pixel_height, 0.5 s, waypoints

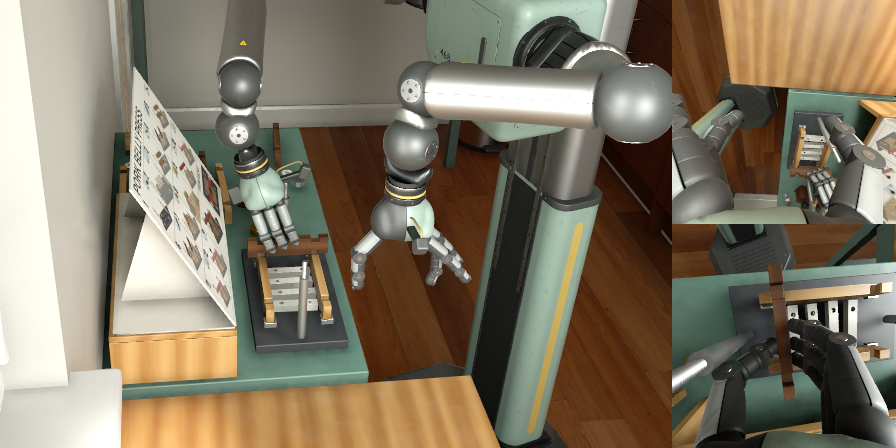R -41 988 1450, 36 93 -6, 13 -11 -98, 9, tips 0 -14 145, 23 12 147, 0 12 146, -23 12 147. L 142 855 1163, 0 100 0, -99 0 -17, 96, tips 0 58 145, 23 -102 129, 0 -56 147, -23 -102 129. Base. Camera 1078, 3 55 84, 100 -6 0

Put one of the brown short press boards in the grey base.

R280243078502500501491t500515494i500493497m500491496r500493497 L395276223500500500501t500500500i500500500m500500500r500500500 B500500500
